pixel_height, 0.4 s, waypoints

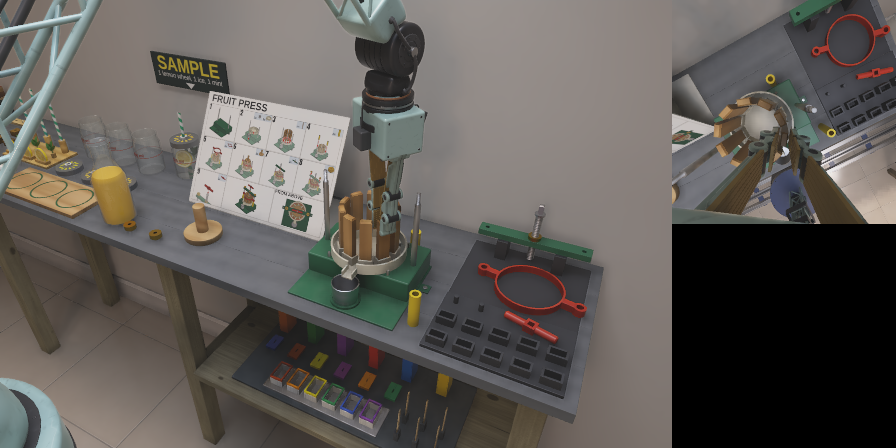R 84 571 858, 0 100 0, 43 0 -90, 20. Camera 737, -1 56 83, 100 2 0

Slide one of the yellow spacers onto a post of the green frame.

R387197222500501500516
